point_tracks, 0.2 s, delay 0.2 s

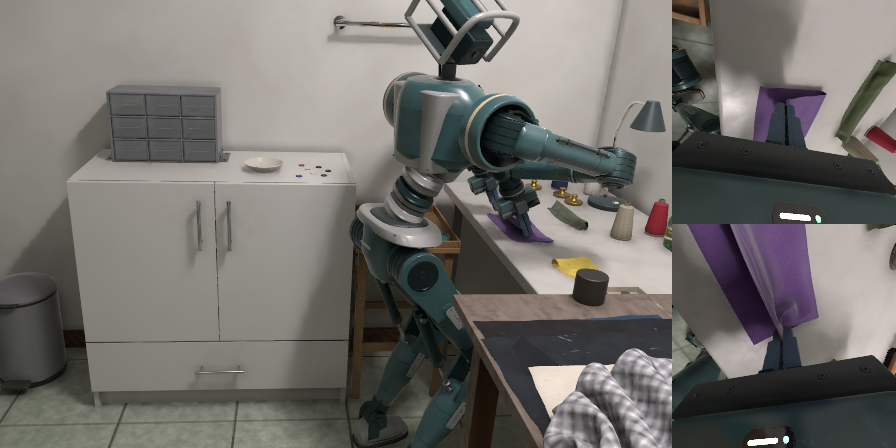R 555 20 1782, 42 84 34, 91 -41 -9, 2. L 519 -58 1981, 41 85 34, 91 -41 -8, 2. Base. Camera 1416, 4 -94 -35
0: (513.2, 194.4, 1.741)
1: (523.0, 231.3, 1.783)
2: (530.0, 228.2, 1.781)
10: (483.8, 172.5, 1.941)
11: (499.1, 203.8, 1.981)
12: (492.9, 206.5, 1.982)
base: (0.000, 0.000, 0.000)

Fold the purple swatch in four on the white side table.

0: (509.9, 198.1, 1.744)
1: (518.4, 235.8, 1.786)
2: (529.8, 230.4, 1.783)
10: (481.2, 175.7, 1.944)
11: (499.4, 205.4, 1.982)
12: (489.1, 210.1, 1.986)
